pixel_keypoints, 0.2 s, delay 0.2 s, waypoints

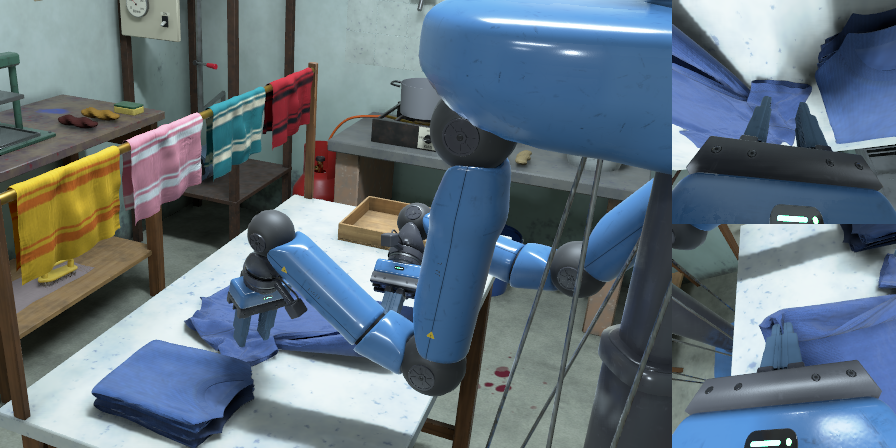R 89 185 1346, -30 84 -44, -93 -16 33, 3. L -147 192 1306, -20 79 57, -83 18 -53, 36. Base. Camera 759, 5 -92 -39

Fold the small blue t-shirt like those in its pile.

R565565500552652501543649500 L424608511401692508429678509 B500500499
